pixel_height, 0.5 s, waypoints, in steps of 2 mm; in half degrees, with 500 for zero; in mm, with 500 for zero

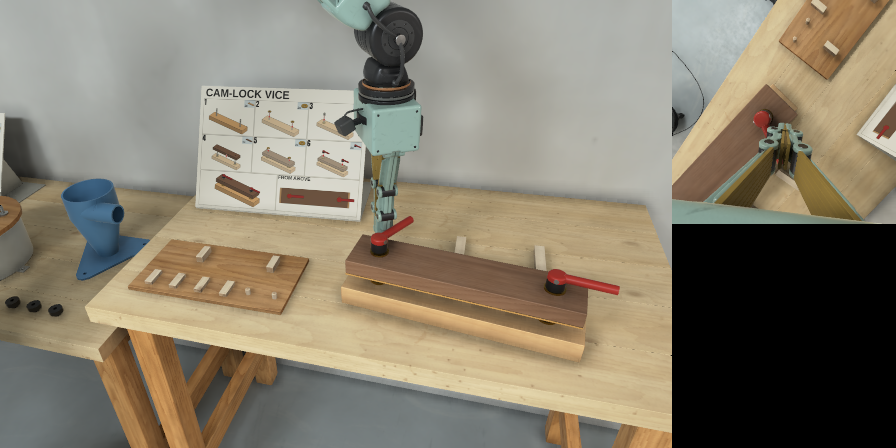R 66 530 811, -1 100 -2, -23 2 97, 0. Camera 1490, -2 55 84, 100 4 0

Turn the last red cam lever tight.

R388251479502496499501
